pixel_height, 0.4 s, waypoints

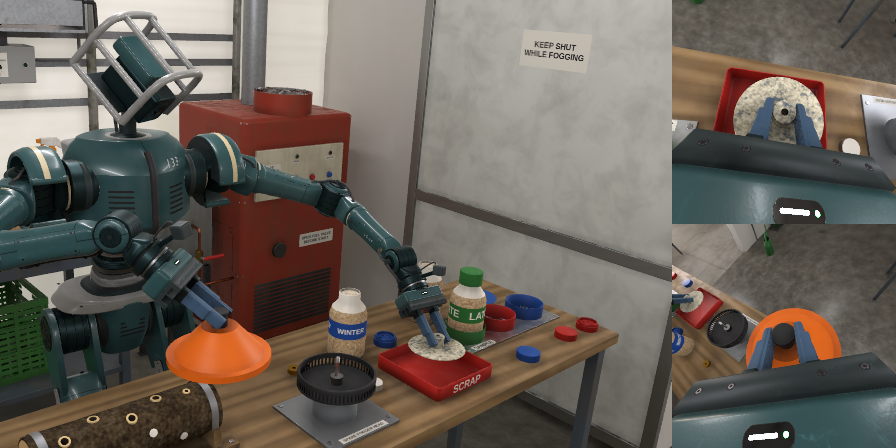R -156 488 1040, 80 60 -10, -12 -1 -99, 28. L 277 708 1449, 42 67 -61, -82 -1 -58, 29. Base. Camera 797, 2 30 96, 100 -6 0

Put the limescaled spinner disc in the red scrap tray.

R219314310500500500472 L439341081501498500472 B500500500
